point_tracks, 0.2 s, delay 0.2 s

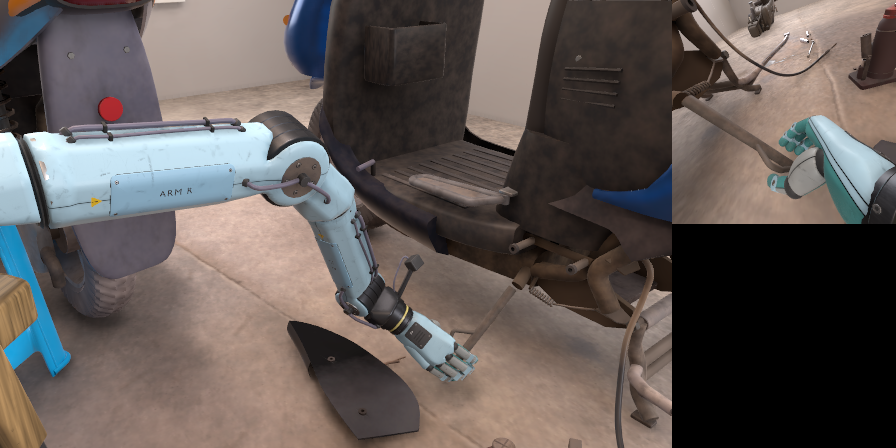R 239 245 1110, 62 39 68, 50 47 -73, 45, tips 15 17 125, 21 77 125, 4 76 125, -13 77 121, -27 77 110. Camera 744, -1 -91 -41
0: (426.5, 333.5, 1.028)
1: (447.9, 339.2, 1.133)
2: (469.6, 360.4, 1.086)
3: (0.015, 0.017, 0.125)
4: (0.021, 0.077, 0.125)
5: (0.004, 0.076, 0.125)
6: (-0.013, 0.077, 0.121)
7: (-0.027, 0.077, 0.110)

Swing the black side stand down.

0: (396.3, 323.0, 0.975)
1: (424.5, 328.6, 1.077)
2: (441.5, 350.5, 1.036)
3: (0.016, 0.024, 0.124)
4: (0.021, 0.074, 0.125)
5: (0.004, 0.074, 0.125)
6: (-0.013, 0.075, 0.121)
7: (-0.027, 0.078, 0.108)
